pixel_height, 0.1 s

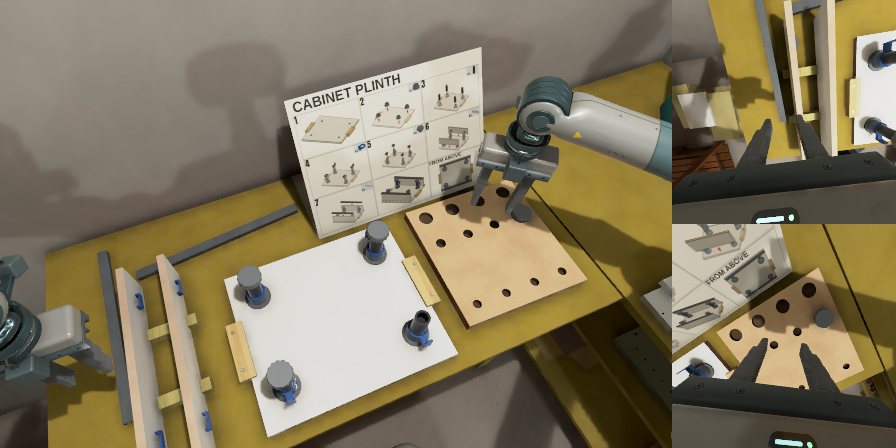R 320 703 503, -1 100 0, 95 1 -31, 60. L -393 649 150, 0 100 0, 93 0 38, 44. Base. Camera 817, -1 84 54, 100 1 0

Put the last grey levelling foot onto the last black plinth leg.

R510199104500475499500 L086369169 B500500500
